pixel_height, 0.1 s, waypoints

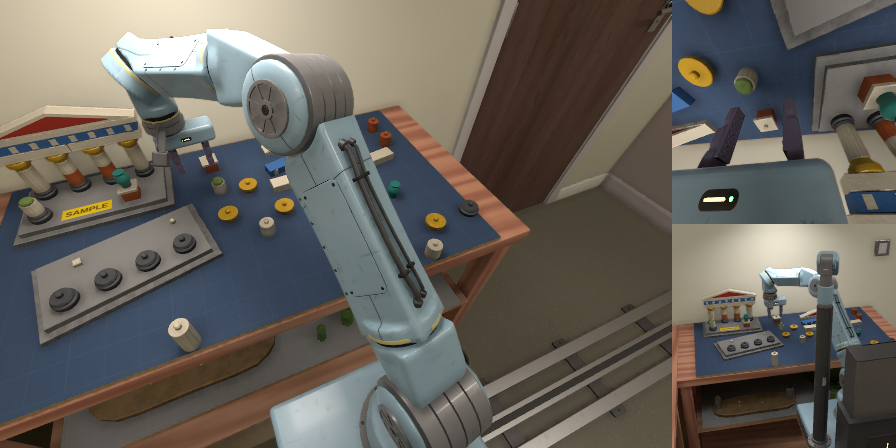R -309 417 520, 0 100 -1, -89 0 -45, 48. Base. Camera 505, 0 75 66, 100 0 0

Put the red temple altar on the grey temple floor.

R186158088501508500500 B500500500
